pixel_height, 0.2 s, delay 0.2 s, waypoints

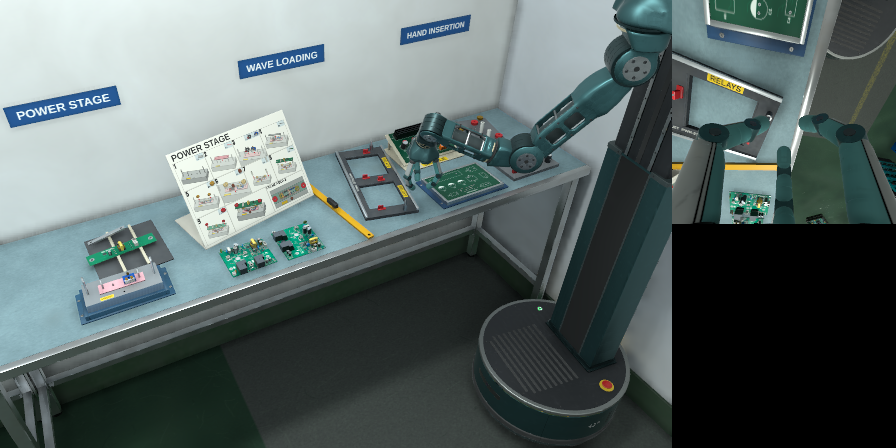R 253 1020 1482, -1 100 0, 12 0 -99, 41, tips 0 -28 152, 25 14 153, -25 14 153. Base. Camera 1145, 0 62 78, 100 1 0

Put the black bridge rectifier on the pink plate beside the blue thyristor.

R418182124500499499499t500500500i500500499m500499499 B508500476
